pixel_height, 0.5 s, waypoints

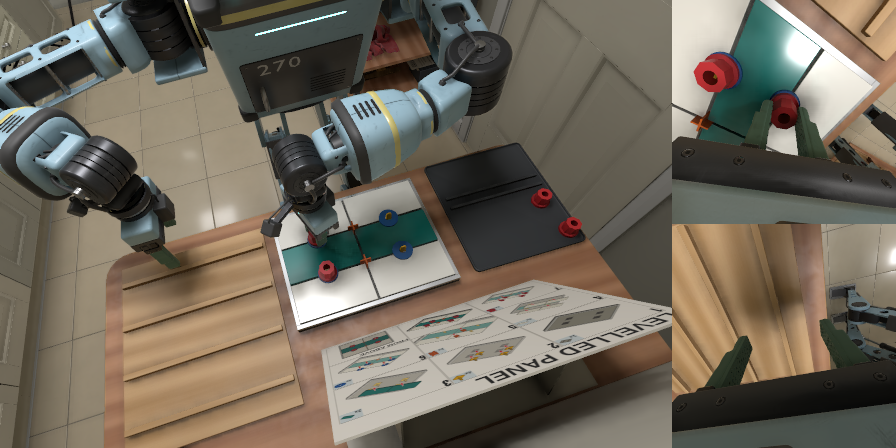R -351 595 321, 1 100 -1, -30 1 95, 81. L -87 648 356, 0 100 -1, -59 1 81, 28. Base. Camera 701, -6 86 50, 100 7 0

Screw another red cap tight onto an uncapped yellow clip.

R169240105499500500500 L315232053500500500515 B500500500
